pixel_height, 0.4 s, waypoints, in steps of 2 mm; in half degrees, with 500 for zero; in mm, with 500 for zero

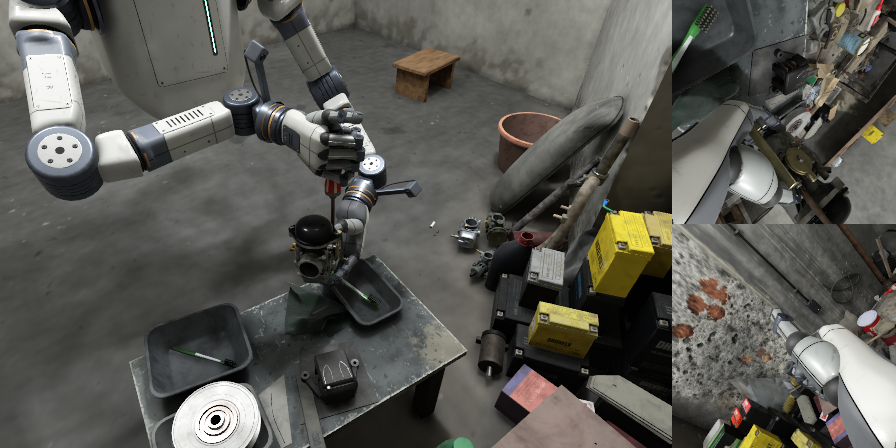R 52 308 567, 99 8 11, 11 2 -99, 0, tips 67 94 80, 22 46 73, 5 46 75, -11 43 74, -30 54 78. L -25 519 538, -54 -30 -78, -3 -93 38, 65, tips 12 -13 126, 20 -93 125, 8 -93 126, -14 -88 122, -27 -83 109. Camera 916, -1 64 77, 100 2 0

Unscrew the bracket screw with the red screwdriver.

R372138300502490499500t498501500i500500497m500500496r500500497l500499499 L325252202499505499485t503483499i501529498m496512499r502504500l499501500
